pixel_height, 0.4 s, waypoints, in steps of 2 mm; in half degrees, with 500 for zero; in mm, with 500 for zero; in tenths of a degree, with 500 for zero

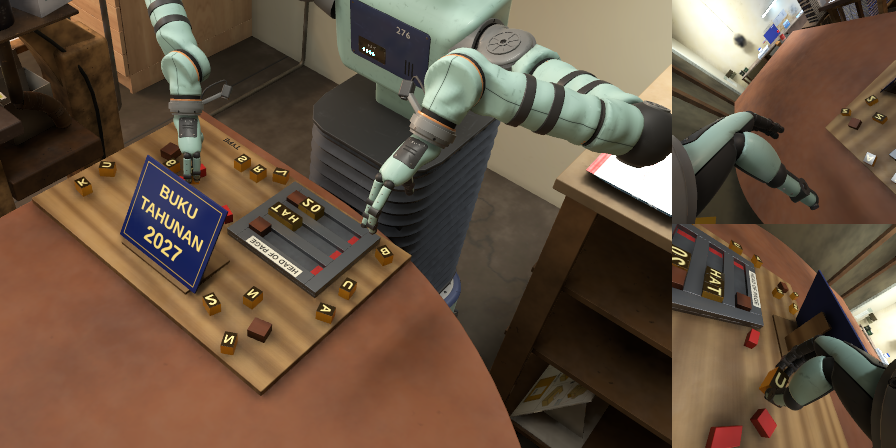R -200 946 1062, -1 100 3, 8 3 -100, 25, tips 13 20 104, 18 57 105, 3 58 105. L 138 700 738, 0 100 0, 64 0 76, 81, tips 13 10 103, 18 -89 104, 3 -90 105. Base. Camera 1771, 6 71 70, 100 -9 0

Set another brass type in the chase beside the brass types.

R242187413503539499485t501515496i500491497m500496498 L389206535 B500500500
